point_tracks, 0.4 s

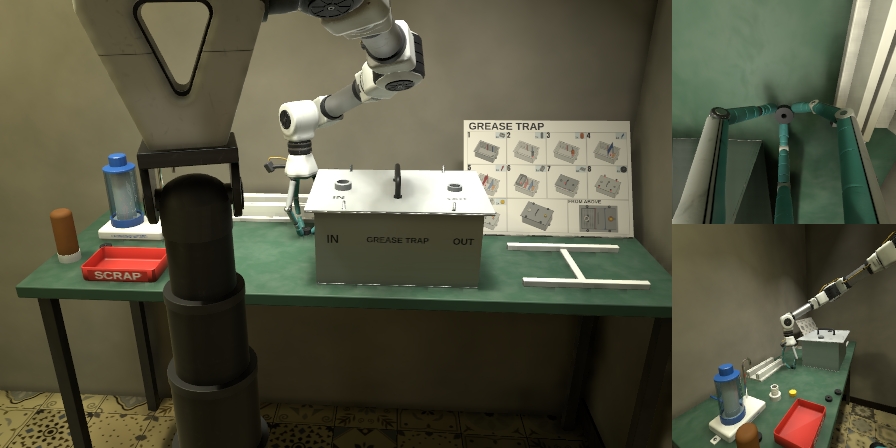R -79 15 1508, 5 94 33, 58 -30 76, 26, tips 0 -19 200, 17 10 199, -17 10 200. Base. Camera 610, -1 -92 -39
0: (301.5, 184.2, 1.469)
1: (299.1, 231.4, 1.491)
2: (310.1, 226.1, 1.526)
3: (0.000, -0.019, 0.200)
4: (0.017, 0.010, 0.199)
5: (-0.017, 0.010, 0.200)
base: (0.000, 0.000, 0.000)

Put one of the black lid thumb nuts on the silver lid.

0: (301.5, 184.1, 1.469)
1: (301.4, 230.3, 1.498)
2: (308.0, 227.1, 1.519)
3: (0.000, -0.004, 0.194)
4: (-0.003, -0.001, 0.192)
5: (0.004, -0.003, 0.191)
